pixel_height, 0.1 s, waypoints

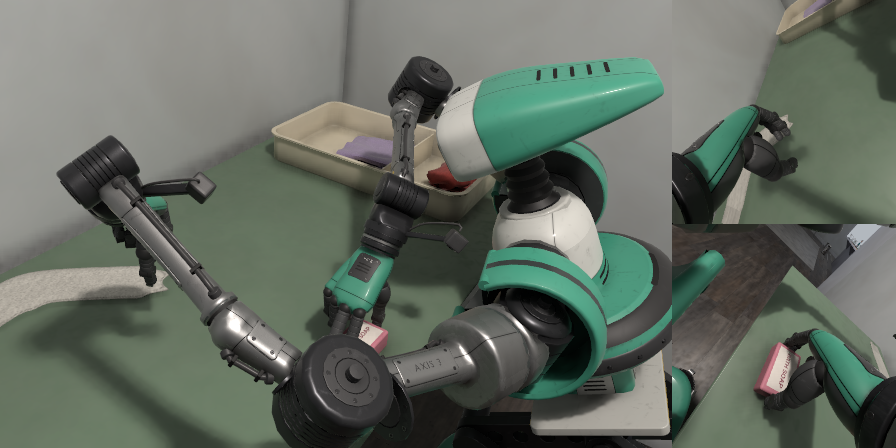R 74 620 685, 0 100 -2, -57 -1 -82, 83, tips 15 -1 125, 24 96 126, 7 98 125, -10 40 66, -21 39 60. L -214 498 682, 1 100 2, 4 1 -100, 36, tips 15 -21 124, 24 -72 125, 6 -73 125, -10 -41 66, -21 -39 60. Base. Camera 644, 3 52 85, 100 -6 0

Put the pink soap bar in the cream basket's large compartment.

R358340024501501501496t501506501i500499501m500498500r500500500l500500500 L154264145500499500499t500500500i500500499m500500500l499500499 B500500500
